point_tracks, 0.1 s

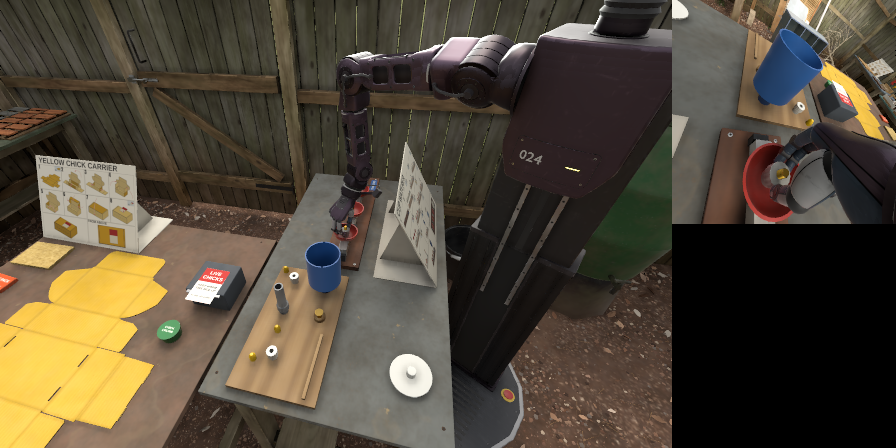R 31 17 997, 13 69 71, -75 54 -39, 18, tips 9 24 104, 20 55 105, 5 55 105, -8 36 47, -18 35 43. Base. Camera 758, -3 -76 -65
0: (339.9, 200.8, 0.912)
1: (348.7, 225.0, 1.004)
2: (340.1, 231.5, 0.989)
3: (0.009, 0.024, 0.104)
4: (0.020, 0.055, 0.105)
5: (0.005, 0.055, 0.105)
6: (-0.008, 0.036, 0.047)
7: (-0.018, 0.035, 0.043)
base: (0.000, 0.000, 0.000)

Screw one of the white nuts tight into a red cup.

0: (340.0, 200.9, 0.913)
1: (347.4, 226.5, 1.001)
2: (342.0, 230.3, 0.993)
3: (0.022, 0.053, 0.090)
4: (0.017, 0.040, 0.100)
5: (0.005, 0.041, 0.098)
